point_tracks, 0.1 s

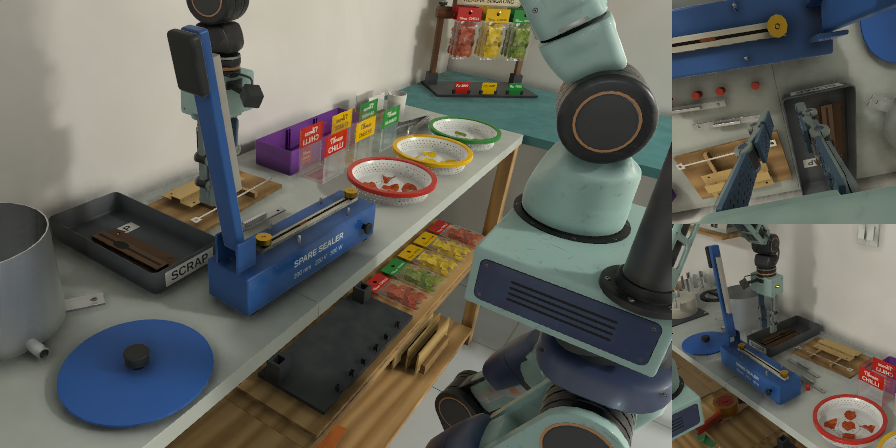R -187 -59 881, -10 88 46, -50 36 -79, 35. Base. Camera 1307, 7 -87 -49
0: (217.1, 111.7, 0.826)
1: (228.2, 180.5, 0.902)
2: (205.1, 191.0, 0.859)
base: (0.000, 0.000, 0.000)

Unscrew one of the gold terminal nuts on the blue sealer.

0: (242.8, 119.9, 0.802)
1: (252.0, 190.3, 0.878)
2: (229.9, 201.5, 0.835)
